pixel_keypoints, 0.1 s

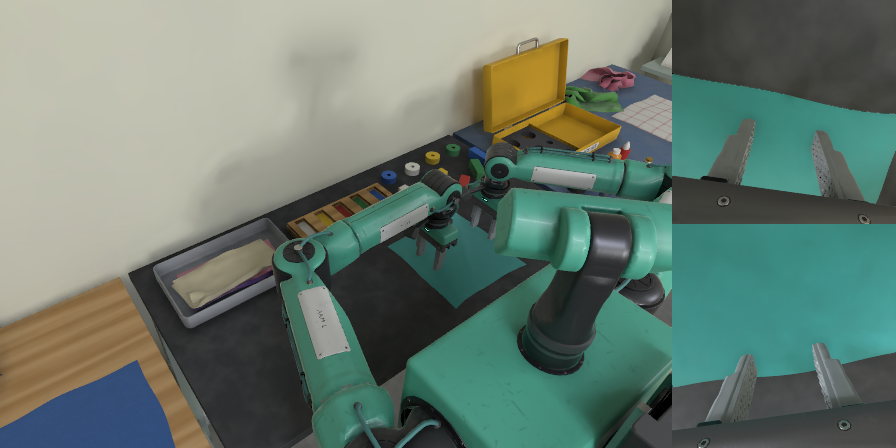R 384 11 1290, 0 75 66, -57 -55 62, 49. L 227 83 1207, 1 75 66, -57 -54 62, 50. Base. Camera 1748, 0 -76 -65

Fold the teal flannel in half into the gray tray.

R655455505 L597498506 B500500500
